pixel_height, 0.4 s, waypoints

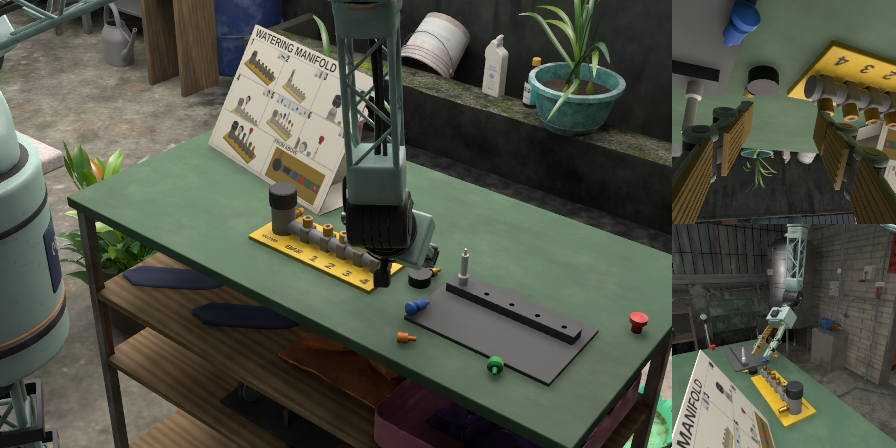R 124 882 1371, 18 64 75, -93 -14 34, 69. Base. Camera 976, 0 52 86, 100 -1 0

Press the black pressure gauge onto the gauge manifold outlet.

R413261073505504481500 B500500500
